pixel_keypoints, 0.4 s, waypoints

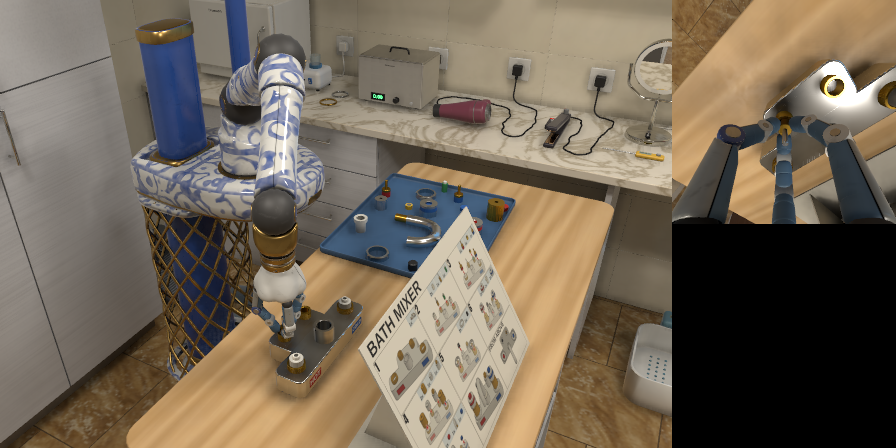R -96 188 1125, 1 82 57, 99 8 -13, 11, tips 0 -13 147, 13 8 147, -10 6 146. Base. Camera 810, -2 -86 -52

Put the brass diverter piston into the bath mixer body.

R443575500438650500457653500t500497500i503502500m497501500 B500500500
